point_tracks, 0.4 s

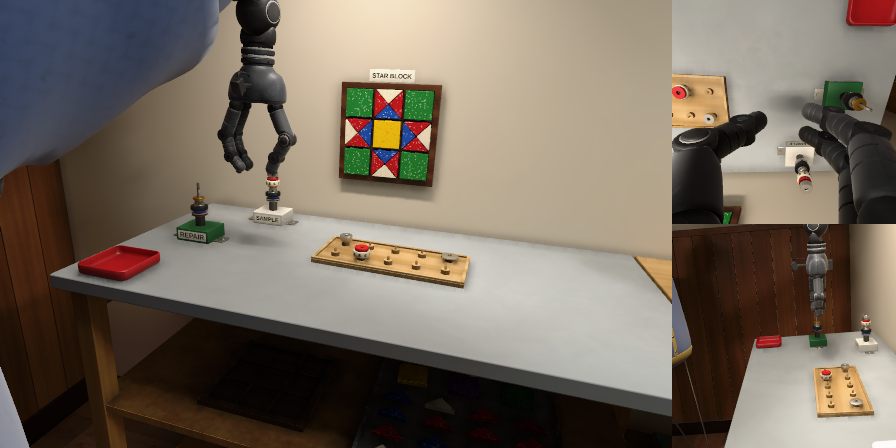R -151 -118 864, -6 95 31, -93 -16 32, 38, tips 0 -31 176, 15 29 178, -15 29 178. Camera 331, 3 -95 -31
0: (256.8, 96.8, 0.827)
1: (269.7, 163.2, 0.855)
2: (243.2, 159.6, 0.874)
3: (0.000, -0.031, 0.176)
4: (0.015, 0.029, 0.178)
5: (-0.015, 0.029, 0.178)

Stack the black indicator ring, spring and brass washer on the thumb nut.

0: (211.1, 94.7, 0.857)
1: (225.0, 159.0, 0.885)
2: (200.2, 155.4, 0.904)
3: (0.000, -0.032, 0.176)
4: (0.015, 0.030, 0.178)
5: (-0.015, 0.030, 0.178)
